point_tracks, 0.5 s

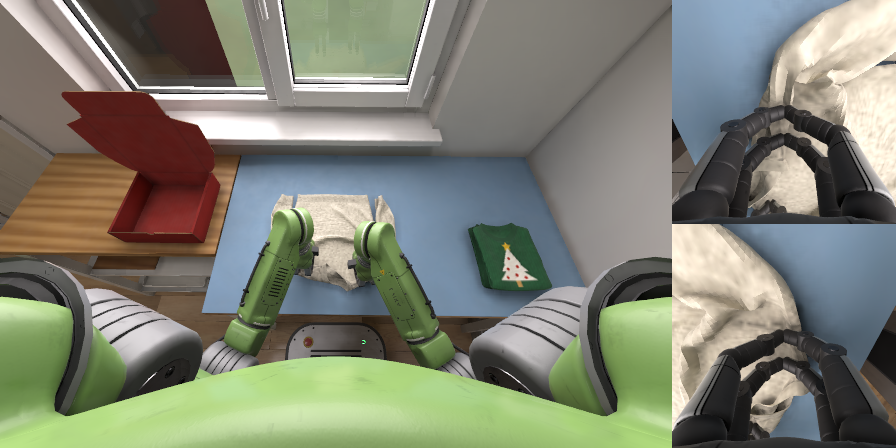R 83 152 738, 0 47 89, 18 87 -46, 0, tips 18 -5 145, 18 4 146, -18 3 145, -18 -6 145. L -95 124 752, 0 47 88, 8 -88 47, 0, tips 19 5 145, 18 -4 145, -18 -4 145, -18 5 145. Base. Head 0 62. Camera 741, 0 -47 -88
0: (367.0, 260.2, 0.631)
1: (361.7, 270.2, 0.742)
2: (363.2, 276.6, 0.733)
3: (0.018, -0.005, 0.145)
4: (0.018, 0.004, 0.146)
5: (-0.018, 0.003, 0.145)
6: (-0.018, -0.006, 0.145)
10: (299.3, 248.9, 0.646)
11: (304.6, 260.4, 0.756)
12: (303.7, 266.6, 0.747)
13: (0.019, 0.005, 0.145)
14: (0.018, -0.004, 0.145)
15: (-0.018, -0.004, 0.145)
16: (-0.018, 0.005, 0.145)
base: (0.000, 0.000, 0.000)
head: (0.000, 1.082)

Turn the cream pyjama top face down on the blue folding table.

0: (367.2, 262.1, 0.631)
1: (361.9, 271.8, 0.741)
2: (363.4, 278.2, 0.732)
3: (0.019, 0.022, 0.127)
4: (0.018, -0.036, 0.114)
5: (-0.018, -0.036, 0.114)
6: (-0.018, 0.032, 0.116)
10: (298.1, 251.9, 0.643)
11: (303.6, 263.1, 0.754)
12: (302.6, 269.4, 0.744)
13: (0.019, -0.021, 0.127)
14: (0.018, 0.035, 0.116)
15: (-0.018, 0.034, 0.116)
16: (-0.018, -0.034, 0.116)
